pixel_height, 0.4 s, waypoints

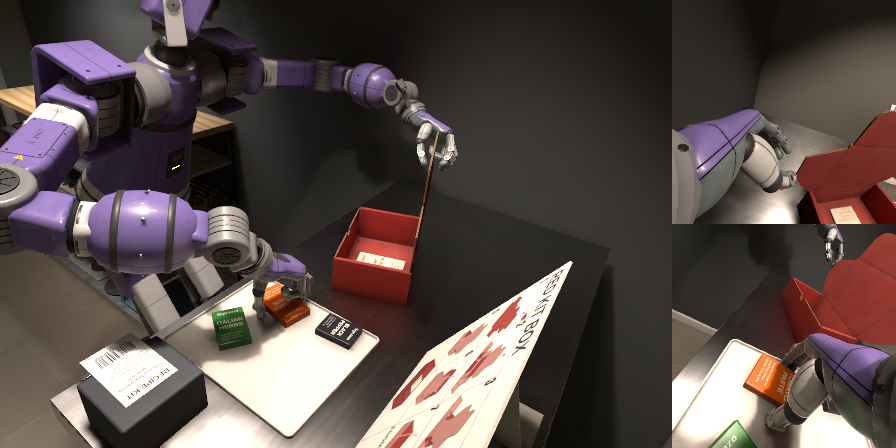R -74 540 624, 1 100 0, 74 -1 67, 67, tips 15 5 124, 24 87 125, 6 88 125, -10 40 66. L 252 375 957, -16 64 -75, -98 0 20, 26, tips 15 -27 124, 24 -67 125, 6 -67 125, -10 -40 66. Base. Camera 558, 3 50 86, 100 -5 0

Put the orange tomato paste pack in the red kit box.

R279303017500500500489t500507500i500499501m500492500r500500500 L432161183t500500500m500500500r500500500 B500500500
